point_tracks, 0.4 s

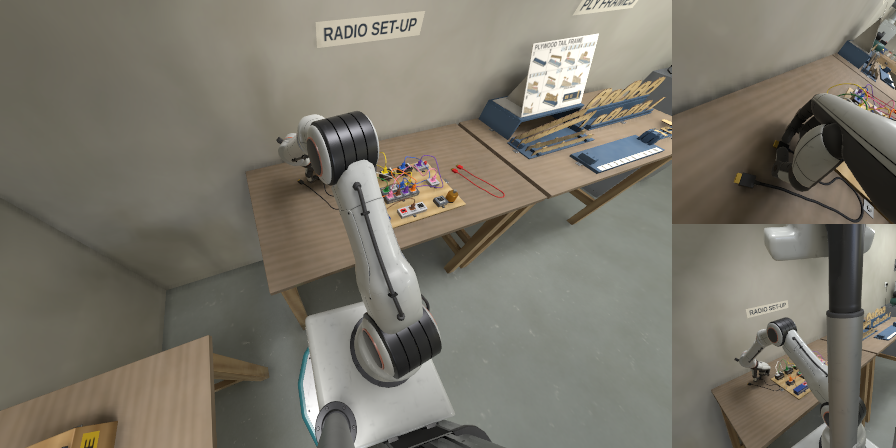R -78 -207 1018, -11 47 88, 76 -52 38, 2, tips 25 50 154, 26 83 157, 9 63 90, -15 60 80, -31 59 73. Base. Camera 714, 0 -58 -81
0: (319.1, 158.3, 0.913)
1: (315.9, 178.5, 1.014)
2: (319.7, 176.4, 1.022)
3: (0.025, 0.050, 0.154)
4: (0.026, 0.083, 0.157)
5: (0.009, 0.063, 0.090)
6: (-0.015, 0.060, 0.080)
7: (-0.031, 0.059, 0.073)
base: (0.000, 0.000, 0.000)

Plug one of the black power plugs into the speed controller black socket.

0: (319.2, 159.7, 0.918)
1: (316.2, 179.5, 1.019)
2: (319.7, 177.5, 1.027)
3: (0.025, 0.053, 0.153)
4: (0.026, 0.080, 0.156)
5: (0.009, 0.064, 0.091)
6: (-0.015, 0.061, 0.081)
